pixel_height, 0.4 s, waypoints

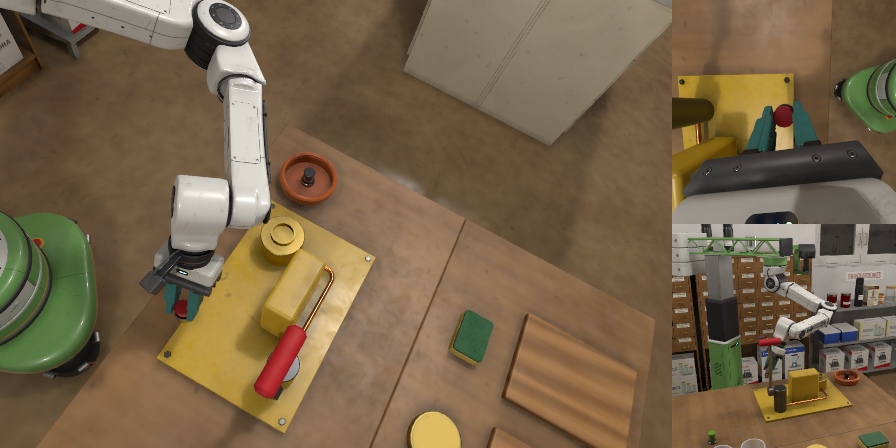R -118 793 241, -13 90 -41, -95 0 30, 26. Camera 897, 16 87 47, 98 -18 0

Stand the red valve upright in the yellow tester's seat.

R254241140501466500474
